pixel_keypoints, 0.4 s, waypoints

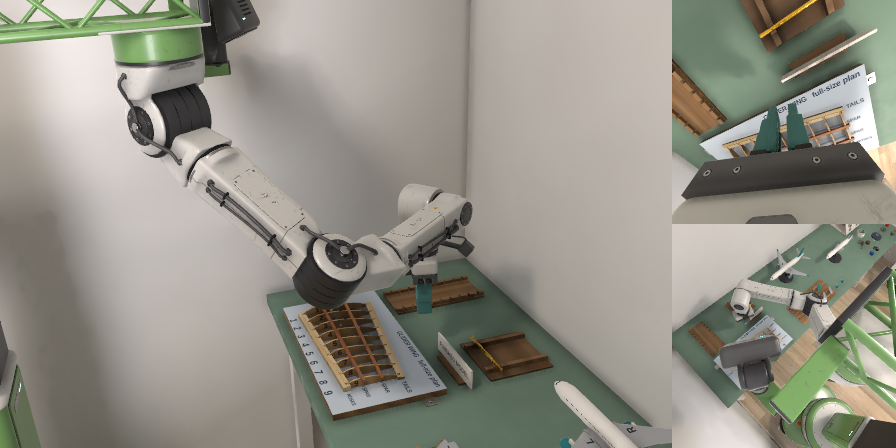R 182 167 1443, 8 92 39, -1 40 -92, 14. Base. Camera 841, -5 -92 -39

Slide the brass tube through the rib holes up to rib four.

R612548495608618498602629501 B500500500
